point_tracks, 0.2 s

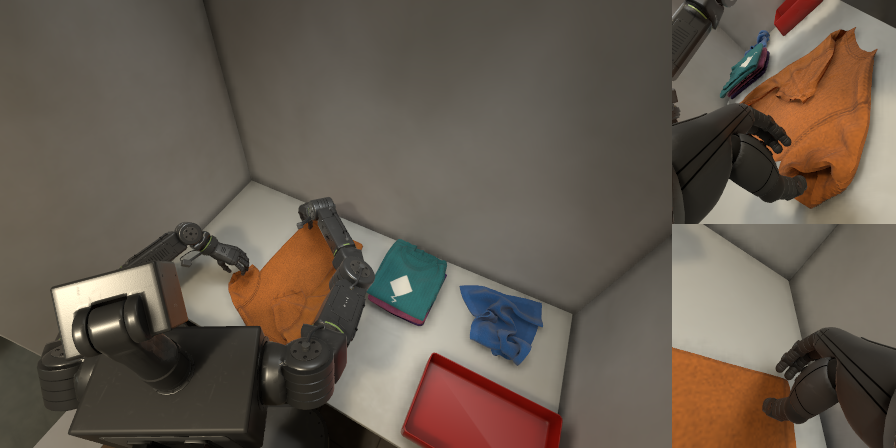R -106 -5 1302, -1 60 80, -50 -70 51, 31, tips 12 17 105, 18 61 105, 3 61 105, -11 61 102, -24 63 92. L -328 154 1169, 11 63 77, -98 -6 19, 36, tips 13 -15 104, 18 -64 105, 3 -64 105, -11 -64 102, -23 -65 92. Base. Camera 1069, -1 -62 -78
0: (304.0, 200.4, 1.206)
1: (309.1, 226.6, 1.289)
2: (302.8, 216.9, 1.315)
3: (0.012, 0.017, 0.105)
4: (0.018, 0.061, 0.105)
5: (0.003, 0.061, 0.105)
6: (-0.011, 0.061, 0.102)
7: (-0.024, 0.063, 0.092)
10: (222.1, 248.9, 1.077)
11: (227.2, 269.3, 1.174)
12: (243.0, 270.7, 1.163)
13: (0.013, -0.015, 0.104)
14: (0.018, -0.064, 0.105)
15: (0.003, -0.064, 0.105)
16: (-0.011, -0.064, 0.102)
17: (-0.023, -0.065, 0.092)
base: (0.000, 0.000, 0.000)

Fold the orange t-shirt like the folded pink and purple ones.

0: (302.2, 204.8, 1.226)
1: (308.0, 230.4, 1.308)
2: (300.8, 221.2, 1.334)
3: (0.013, 0.018, 0.105)
4: (0.018, 0.060, 0.105)
7: (-0.023, 0.063, 0.092)
10: (225.1, 255.6, 1.093)
11: (229.3, 274.6, 1.191)
12: (243.3, 277.1, 1.181)
13: (0.013, -0.019, 0.104)
14: (0.018, -0.061, 0.105)
15: (0.003, -0.062, 0.105)
17: (-0.023, -0.064, 0.092)
